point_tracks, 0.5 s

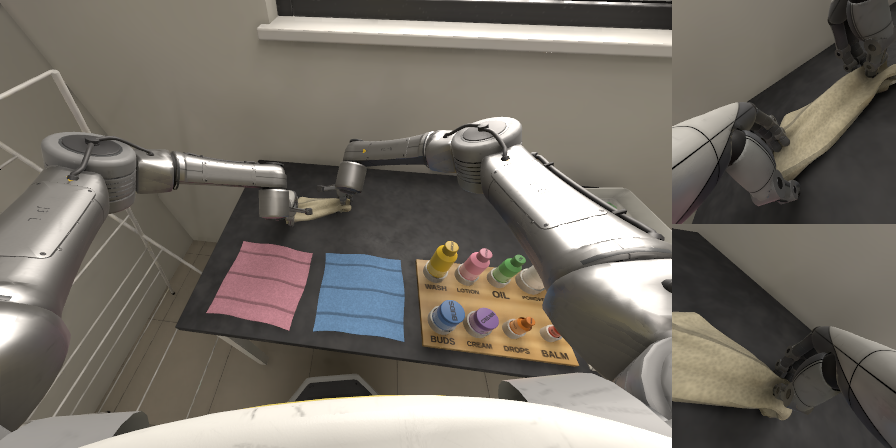R 26 -85 906, 0 61 79, 2 -79 61, 4, tips 18 44 132, 29 63 136, 7 66 136, -11 58 132. L -151 -29 868, 0 55 84, 6 84 -55, 51, tips 13 -17 134, 25 -84 135, 7 -84 135, -11 -84 131. Base. Head -4 52. Camera 693, 0 -61 -79
0: (343.0, 174.9, 0.811)
1: (342.2, 202.4, 0.898)
2: (342.2, 197.5, 0.913)
3: (0.018, 0.044, 0.132)
4: (0.029, 0.063, 0.136)
5: (0.007, 0.066, 0.136)
6: (-0.011, 0.058, 0.132)
10: (286.7, 192.6, 0.768)
11: (291.9, 223.1, 0.849)
12: (292.5, 206.8, 0.887)
13: (0.013, -0.017, 0.134)
14: (0.025, -0.084, 0.135)
15: (0.007, -0.084, 0.135)
16: (-0.011, -0.084, 0.131)
base: (0.000, 0.000, 0.000)
head: (-0.069, 0.908)

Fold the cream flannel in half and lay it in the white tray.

0: (343.1, 174.8, 0.811)
1: (342.0, 201.9, 0.900)
2: (342.0, 197.9, 0.912)
3: (0.021, 0.074, 0.117)
4: (0.022, 0.042, 0.127)
5: (0.006, 0.053, 0.130)
6: (-0.011, 0.057, 0.132)
10: (287.2, 194.6, 0.769)
11: (292.2, 224.0, 0.854)
12: (292.5, 207.4, 0.890)
13: (0.013, -0.018, 0.133)
14: (0.025, -0.084, 0.136)
15: (0.006, -0.084, 0.135)
